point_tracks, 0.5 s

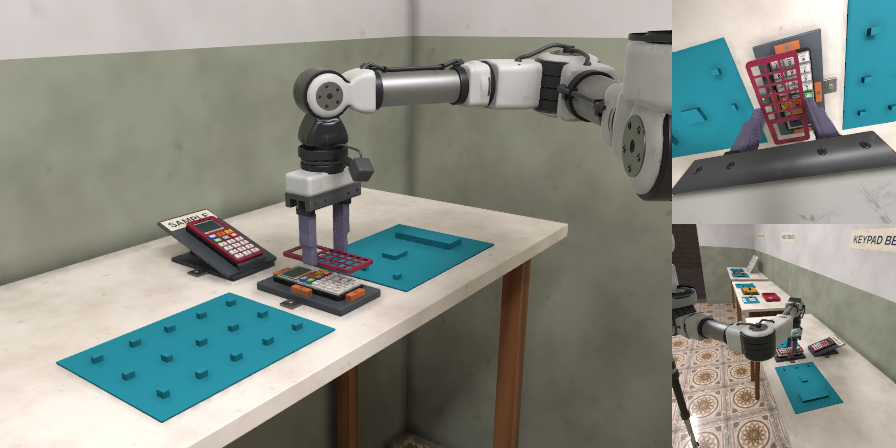R -15 37 1010, 2 95 30, -64 24 -73, 58. Base. Camera 386, -1 -96 -29
0: (322.5, 167.2, 0.974)
1: (341.4, 241.7, 1.038)
2: (306.5, 256.1, 0.981)
base: (0.000, 0.000, 0.000)

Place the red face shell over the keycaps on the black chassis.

0: (313.4, 184.7, 0.966)
1: (332.2, 259.1, 1.029)
2: (297.8, 273.8, 0.974)
